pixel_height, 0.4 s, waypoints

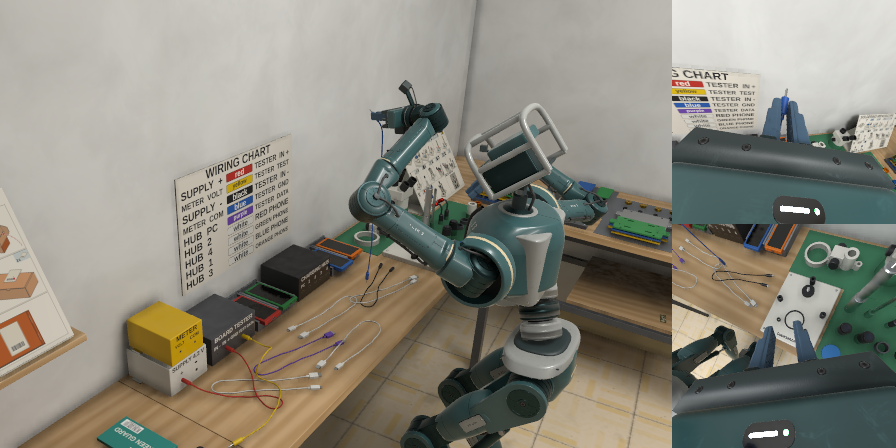R 491 828 2045, -67 74 -5, -7 1 100, 26. L 138 502 1788, -64 21 74, 76 0 65, 10. Base. Camera 1087, 2 43 90, 100 -4 0

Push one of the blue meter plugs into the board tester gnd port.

R470192259 L383122580499479500490 B500500500
